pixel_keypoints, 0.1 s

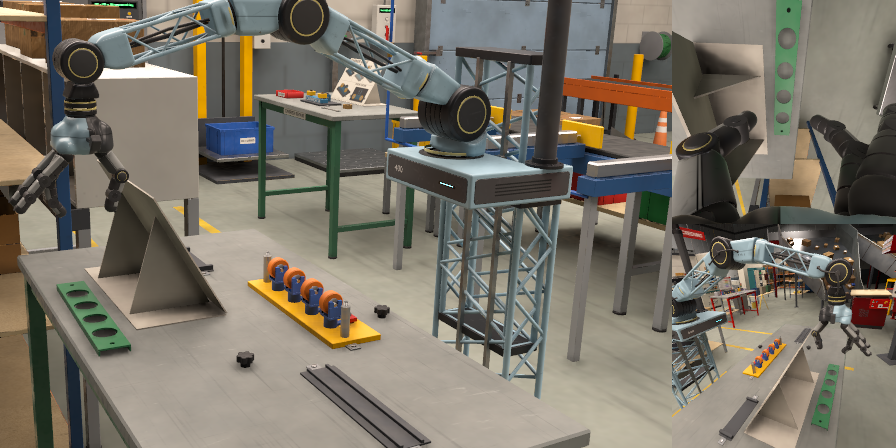R -493 -39 1648, -3 96 27, -88 10 -47, 73, tips 0 -49 176, 30 125 157, 0 47 178, -30 125 157. Base. Camera 645, 3 -97 -26

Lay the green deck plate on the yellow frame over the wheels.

R249431512277516512226523510t500500500i500499501m500500500r500500500 B500500500
